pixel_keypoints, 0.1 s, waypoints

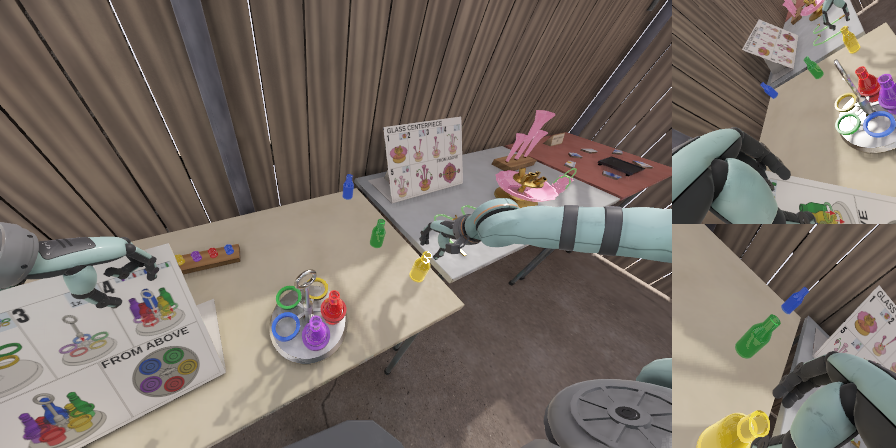R 252 65 595, -5 73 68, -27 -67 70, 38, tips 13 14 105, 20 65 106, 6 65 106. L -292 91 323, -5 73 68, -47 58 -66, 22, tips 13 -15 104, 13 -63 105, 6 -36 63. Base. Head -18 35. Camera 572, 5 -73 -68

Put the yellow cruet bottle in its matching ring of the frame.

R611484502598545507588524497t500500500i500500500m500500500 L235502500279612495313575504t500500500i500500500m500500500 B501500500
